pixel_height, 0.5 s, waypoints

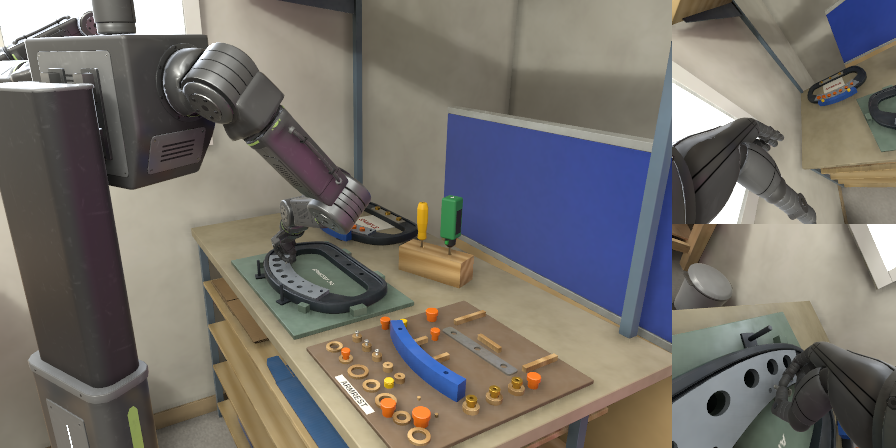R -141 559 1288, 19 97 16, -66 1 75, 0, tips 14 32 90, 16 43 92, 5 37 54, -8 35 49, -18 34 44. L -523 121 1420, 1 100 0, -54 0 -84, 81, tips 13 10 103, 18 -89 104, 3 -90 105, -11 -90 102, -24 -88 86. Base. Camera 609, -1 33 94, 100 2 0

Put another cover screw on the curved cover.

R288258057527509464500t501504498i501496498m500500500r500500501l500500501 L139092488 B500500500
